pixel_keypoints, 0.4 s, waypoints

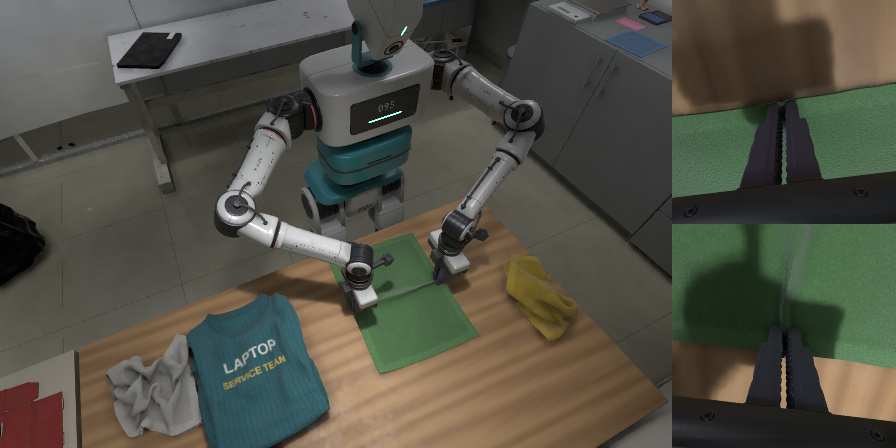R 62 244 1106, 2 63 78, 36 72 -59, 5. L 307 164 1160, 3 62 78, 36 72 -59, 5. Base. Camera 1835, -3 -62 -78

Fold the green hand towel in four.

R522596500519620502523635498 L609548500604589498598574502
